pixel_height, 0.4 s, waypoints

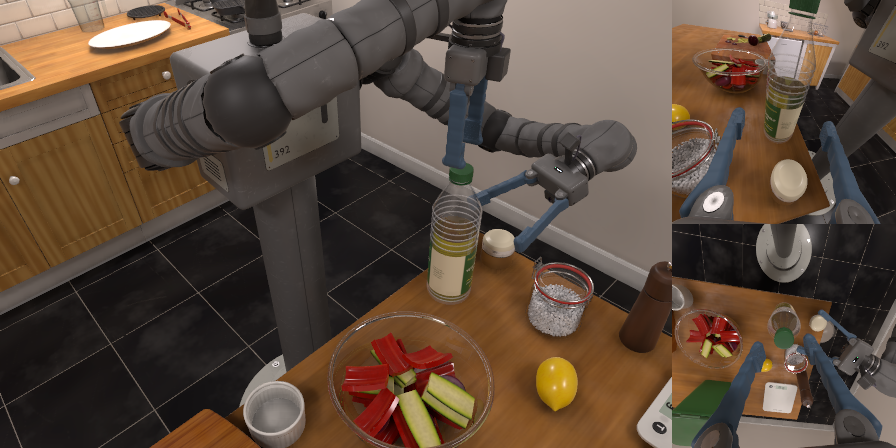R 170 411 684, 0 100 0, 51 0 86, 61. L 254 596 722, -86 35 -39, -41 0 91, 118. Camera 728, -4 63 78, 100 6 0

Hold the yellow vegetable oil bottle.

R462144317500534500499 L492221134500498500500
